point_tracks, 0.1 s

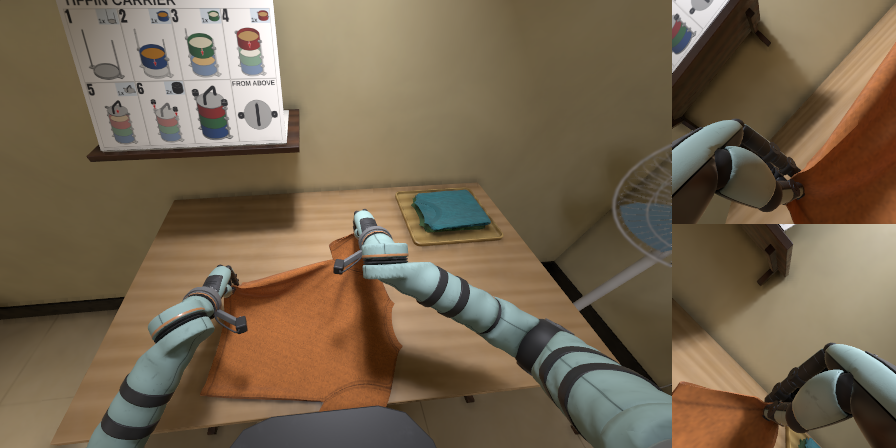R 55 17 622, -5 27 96, -8 -96 26, 0, tips 14 33 105, 18 41 105, 4 40 106. L -243 145 598, -4 40 92, 8 92 -39, 0, tips 12 -31 105, 19 -43 106, 2 -41 106. Base. Head -5 42. Camera 1415, 1 -69 -73
0: (365.3, 215.4, 0.506)
1: (357.7, 233.8, 0.619)
2: (356.9, 226.0, 0.624)
3: (0.014, 0.033, 0.105)
4: (0.018, 0.041, 0.105)
5: (0.004, 0.040, 0.106)
10: (211.3, 273.5, 0.488)
11: (231.7, 288.7, 0.594)
12: (232.4, 280.1, 0.602)
13: (0.012, -0.031, 0.105)
14: (0.019, -0.043, 0.106)
15: (0.002, -0.041, 0.106)
base: (0.000, 0.000, 0.000)
head: (-0.088, 0.733)

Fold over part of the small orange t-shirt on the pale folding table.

0: (365.0, 217.3, 0.502)
1: (357.5, 235.5, 0.615)
2: (356.6, 227.5, 0.621)
3: (0.014, 0.045, 0.100)
4: (0.017, 0.035, 0.103)
5: (0.004, 0.034, 0.103)
10: (210.1, 276.1, 0.484)
11: (230.8, 291.1, 0.590)
12: (231.5, 282.4, 0.598)
13: (0.015, -0.053, 0.096)
14: (0.016, -0.027, 0.098)
15: (0.004, -0.034, 0.101)
base: (0.006, -0.001, 0.000)
